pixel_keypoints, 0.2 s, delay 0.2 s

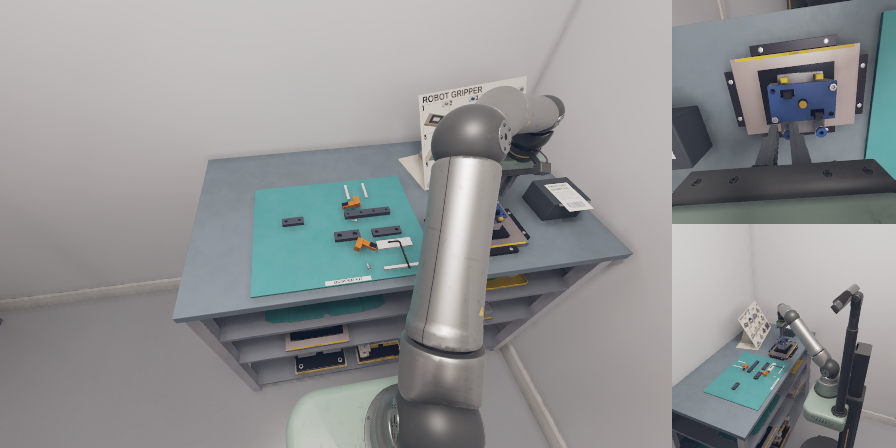R 445 -90 784, 0 66 75, -99 9 -8, 14. Base. Head -9 49. Camera 660, 0 -66 -75

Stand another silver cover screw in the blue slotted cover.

R653387476640439489630450468 B500500500 E499500
